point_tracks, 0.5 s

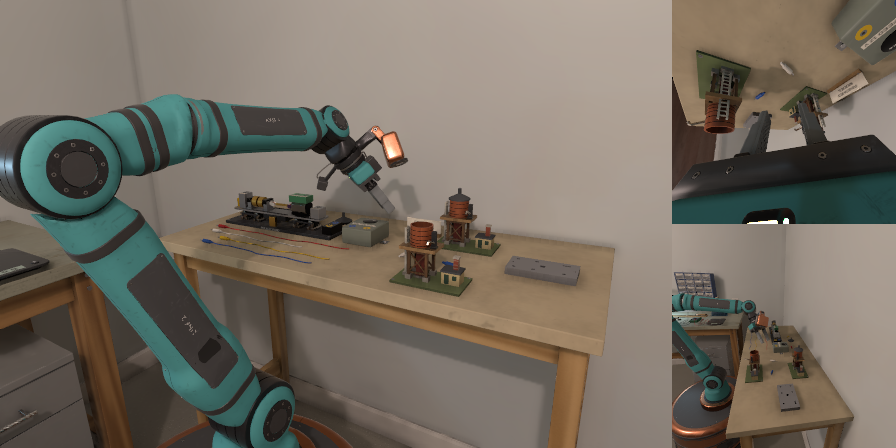R 116 -45 1042, 62 71 31, -17 -27 95, 40. Camera 396, -3 -96 -28
0: (353.4, 164.9, 1.004)
1: (388.4, 206.6, 1.014)
2: (381.3, 200.8, 1.070)

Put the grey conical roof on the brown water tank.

0: (344.6, 166.4, 1.062)
1: (375.0, 201.7, 1.110)
2: (364.4, 198.6, 1.145)
